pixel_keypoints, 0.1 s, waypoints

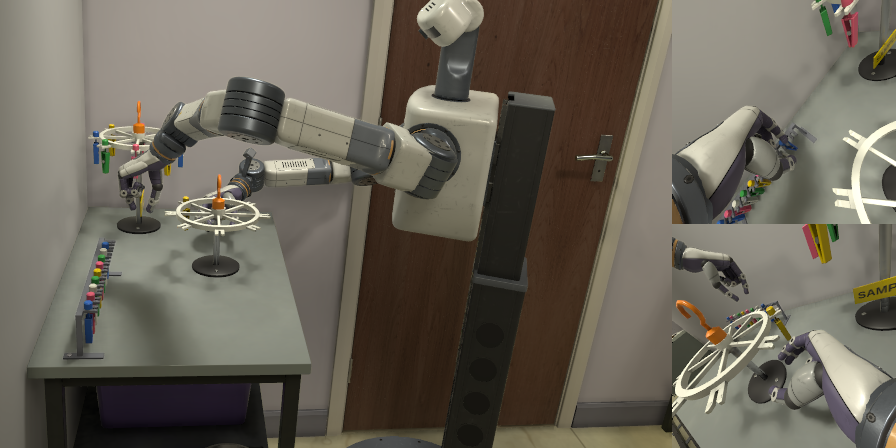R -287 1 1804, 20 72 -66, -96 2 -27, 43, tips 15 17 124, 23 75 125, 7 76 126, -10 40 66, -21 39 60. L -420 -40 1569, -9 93 35, 98 15 -16, 12, tips 15 -28 124, 15 -66 126, 6 -43 74, -10 -40 66, -21 -39 59. Base. Camera 748, 10 -93 -36

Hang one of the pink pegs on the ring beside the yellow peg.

R380449500399499500370499499t500500500i500501500m500501500r500501499l500500500 L282418456289501459277499455t500499500i499500500m500500500r500500500l501500499 B500500500
